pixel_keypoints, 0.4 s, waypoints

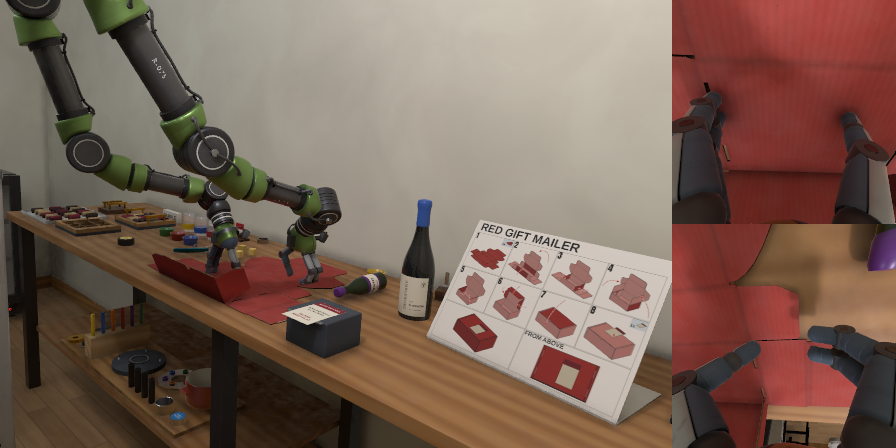R -103 151 1397, -12 95 28, 70 28 -65, 46, tips 0 -32 130, 12 31 131, -12 31 130. L -321 148 1500, -6 98 20, 68 19 -71, 126, tips 0 75 146, 12 -74 146, -12 -74 147. Base. Camera 463, 7 -98 -19

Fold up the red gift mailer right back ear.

R463543507451598510469613507t500500500i500500500m500500500 L387521500398590501374572497t500495502i500501501m500511503 B500500500
